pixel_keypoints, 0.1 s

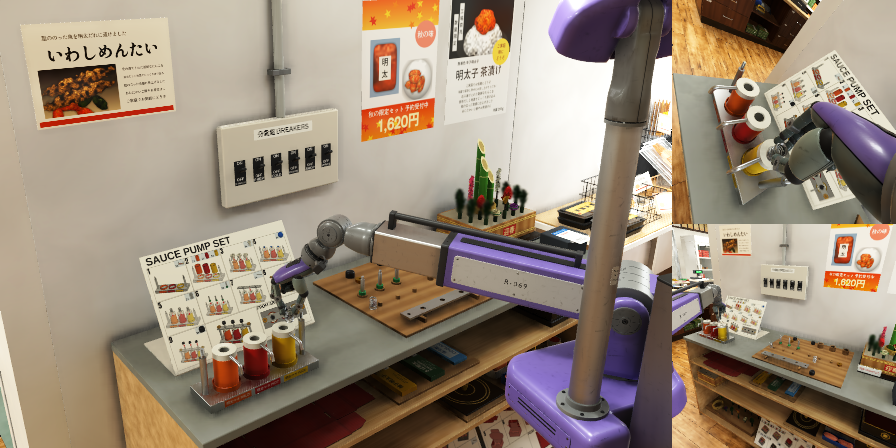R -112 200 1567, 1 93 36, -97 -7 22, 12, tips 15 33 121, 24 60 122, 5 60 122, -8 28 65, -16 31 57. Base. Camera 925, 0 -93 -36

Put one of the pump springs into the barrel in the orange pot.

R426563481432634482425632480t502519492i498490497m500490495r500500499l501500501 B500500500
